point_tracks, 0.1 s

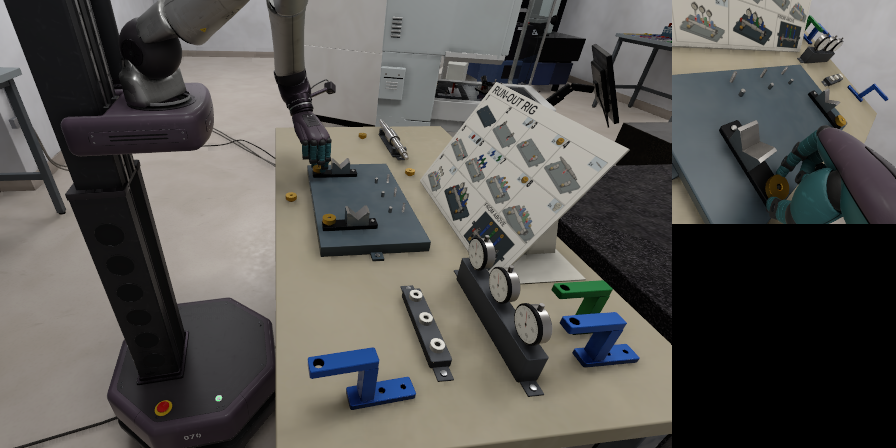R -45 -148 989, -3 84 55, 54 47 -70, 12, tips 14 27 125, 18 63 125, 6 45 75, -9 41 67, -20 39 60. Base. Camera 1331, 4 -84 -55
0: (317.6, 119.5, 0.923)
1: (314.4, 163.1, 1.000)
2: (320.7, 167.7, 0.978)
3: (0.014, 0.027, 0.125)
4: (0.018, 0.063, 0.125)
5: (0.006, 0.045, 0.075)
6: (-0.009, 0.041, 0.067)
7: (-0.020, 0.039, 0.060)
base: (0.000, 0.000, 0.000)

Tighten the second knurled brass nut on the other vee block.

0: (317.7, 119.3, 0.924)
1: (314.3, 162.8, 1.001)
2: (321.0, 167.7, 0.978)
3: (0.016, 0.024, 0.124)
4: (0.015, 0.067, 0.125)
7: (-0.020, 0.039, 0.061)
